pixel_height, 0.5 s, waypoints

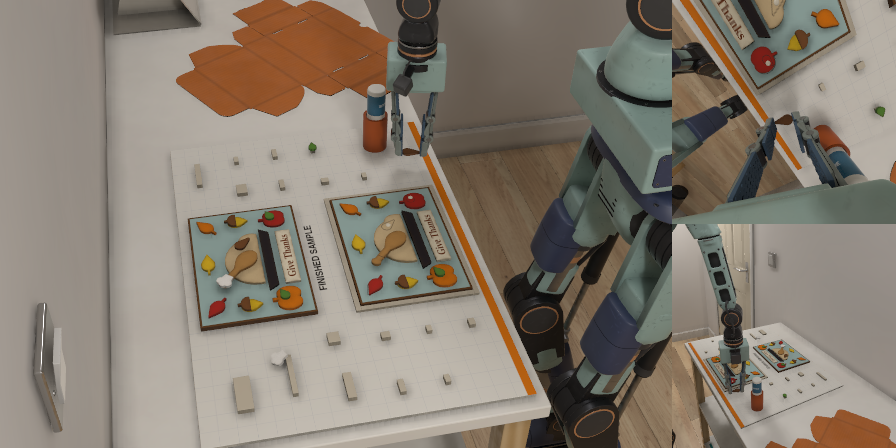R 126 955 1299, 0 100 0, -100 0 7, 30. Base. Camera 1018, 0 66 75, 100 1 0

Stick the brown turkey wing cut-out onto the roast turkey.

R397176073500427500494 B500500500
